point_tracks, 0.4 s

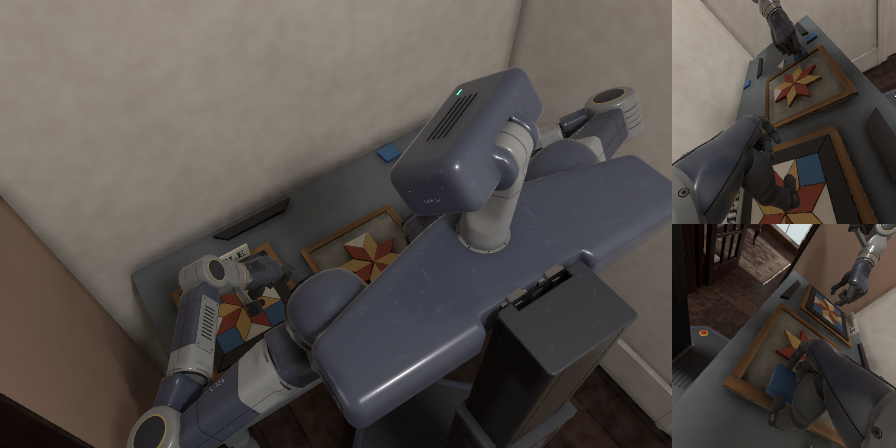R 206 72 1278, 10 62 78, -86 44 -24, 27, tips 16 18 107, 16 76 108, 6 45 63, -10 43 56, -22 42 51. L -139 157 1198, 8 59 81, -69 62 -38, 33, tips 16 -14 108, 16 -80 110, 6 -43 74, -10 -40 66, -22 -39 59. Base. Camera 1133, -8 -59 -81
0: (423.1, 221.9, 1.185)
1: (429.9, 248.7, 1.284)
2: (413.4, 257.8, 1.272)
3: (0.016, 0.018, 0.107)
4: (0.016, 0.076, 0.108)
5: (0.006, 0.045, 0.063)
6: (-0.010, 0.043, 0.056)
7: (-0.022, 0.042, 0.051)
10: (262.3, 265.2, 1.101)
11: (263.8, 301.5, 1.188)
12: (281.3, 285.6, 1.208)
13: (0.016, -0.014, 0.108)
14: (0.016, -0.080, 0.110)
15: (0.006, -0.043, 0.074)
16: (-0.010, -0.040, 0.066)
17: (-0.022, -0.039, 0.059)
base: (0.000, 0.000, 0.000)

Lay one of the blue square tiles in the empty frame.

0: (410.8, 236.6, 1.181)
1: (415.9, 263.5, 1.279)
2: (404.8, 270.1, 1.271)
3: (0.016, 0.026, 0.105)
4: (0.017, 0.068, 0.106)
6: (-0.010, 0.042, 0.056)
7: (-0.021, 0.041, 0.052)
10: (262.2, 265.3, 1.101)
11: (263.7, 301.6, 1.188)
12: (281.2, 285.6, 1.208)
13: (0.015, -0.014, 0.108)
15: (0.006, -0.044, 0.074)
17: (-0.021, -0.039, 0.059)
